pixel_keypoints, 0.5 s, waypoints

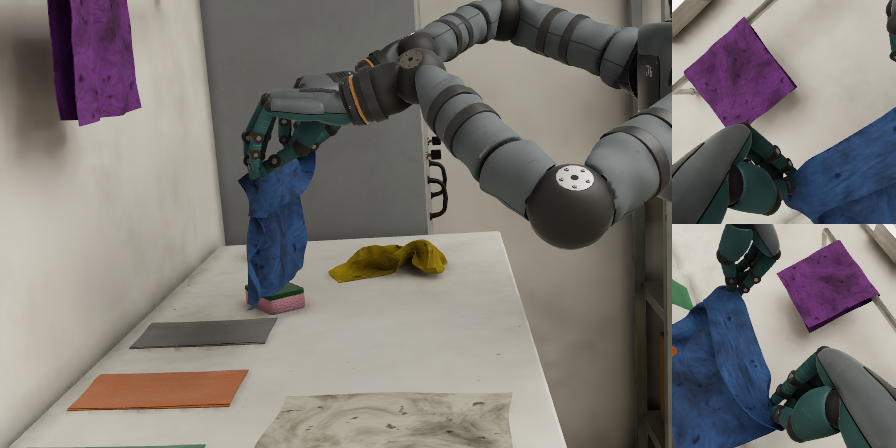R -56 -107 1269, -51 82 27, -76 -28 -58, 0, tips 15 37 124, 21 52 126, 1 51 125, -12 47 122, -28 49 109. L -91 -69 1087, -51 81 27, 84 54 -3, 0, tips 15 -44 122, 23 -53 126, 5 -43 122, -12 -47 122, -28 -49 109. Camera 401, -8 -98 -19

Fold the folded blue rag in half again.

R503278500t506543475i497473485m504488493r500500500l500500500 L474288500431421500418408500t506465477i495527486m500505497l500500500
